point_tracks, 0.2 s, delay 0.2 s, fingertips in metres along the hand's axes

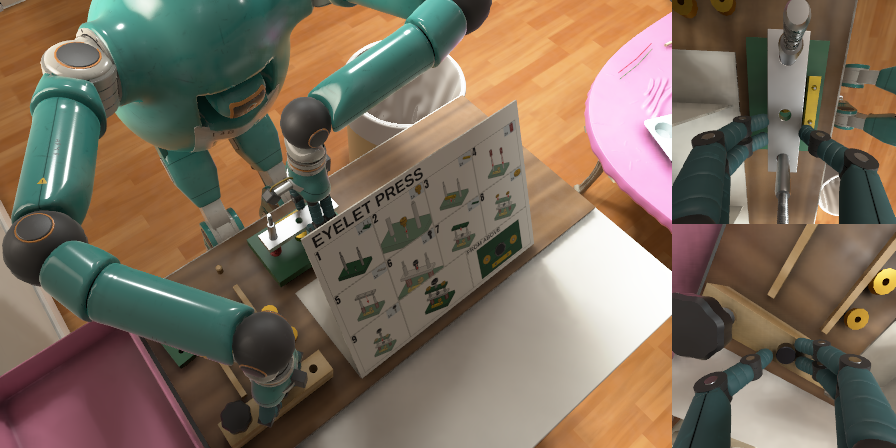R -85 255 806, -1 51 86, 28 -83 49, 24, tips 0 -21 145, 12 20 146, -12 20 146. L -50 -19 939, -3 52 85, -60 -69 40, 30, tips 0 24 145, 12 -23 146, -12 -23 146. Base. Camera 900, 1 -51 -86
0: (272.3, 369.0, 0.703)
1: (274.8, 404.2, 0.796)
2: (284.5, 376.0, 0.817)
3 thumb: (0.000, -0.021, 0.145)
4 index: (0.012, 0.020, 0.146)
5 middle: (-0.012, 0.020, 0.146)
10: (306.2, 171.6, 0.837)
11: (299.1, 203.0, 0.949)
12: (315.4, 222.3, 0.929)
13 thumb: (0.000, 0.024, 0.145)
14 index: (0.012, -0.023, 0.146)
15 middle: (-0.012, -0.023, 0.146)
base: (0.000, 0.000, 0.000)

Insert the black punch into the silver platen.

0: (272.2, 369.1, 0.703)
1: (276.0, 400.5, 0.799)
2: (283.2, 379.6, 0.815)
3 thumb: (0.000, -0.016, 0.145)
4 index: (0.012, 0.013, 0.147)
5 middle: (-0.012, 0.014, 0.147)
10: (306.2, 171.4, 0.836)
11: (298.9, 202.6, 0.949)
12: (315.7, 222.5, 0.928)
13 thumb: (0.000, 0.026, 0.145)
14 index: (0.012, -0.025, 0.146)
15 middle: (-0.012, -0.025, 0.146)
